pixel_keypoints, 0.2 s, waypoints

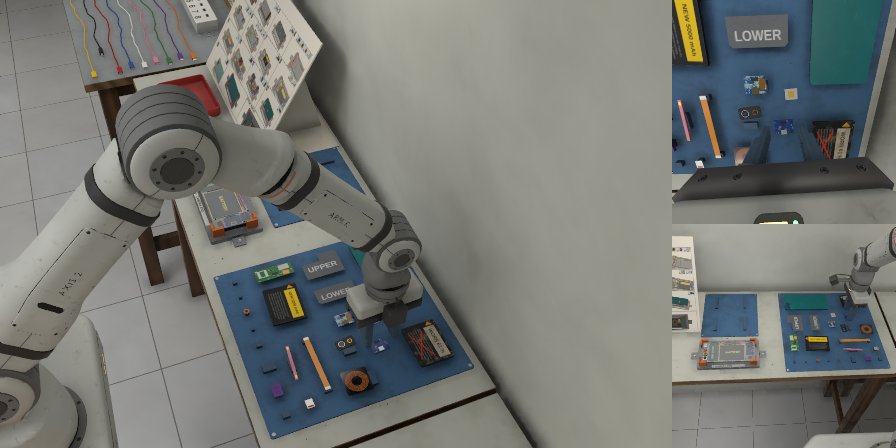R 72 181 1136, -2 70 71, 90 -29 32, 39. Camera 965, 2 -70 -71

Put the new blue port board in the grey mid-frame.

R547600507526678507557660507
